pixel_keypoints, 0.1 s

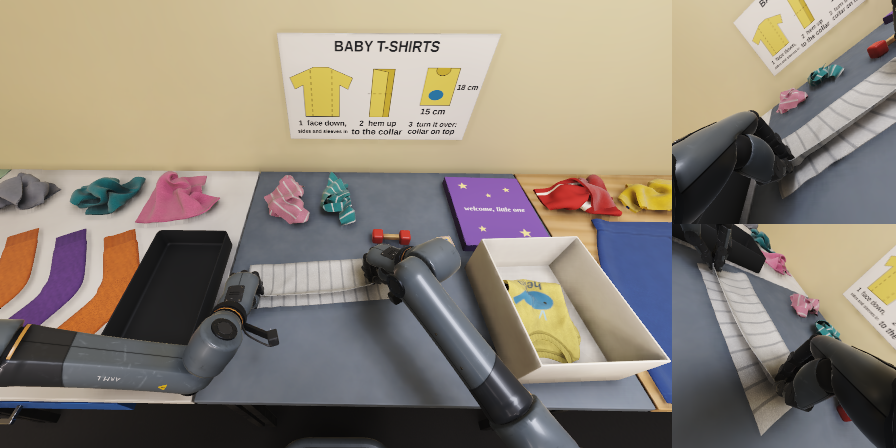R 99 137 720, -1 64 77, -62 -61 49, 0, tips 16 45 121, 24 56 124, 6 57 123, -13 52 121. L -188 166 690, 0 35 94, 5 93 -35, 0, tips 16 -41 123, 24 -49 125, 6 -47 124, -13 -48 121. Base. Head 0 49. Camera 658, 0 -66 -75

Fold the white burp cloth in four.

R545542502541587502536579502t505525487i499482492m500492497r500500500 L407595503421611503421599503t506467483i498520490m500510494r500500500 B500500500 E500500
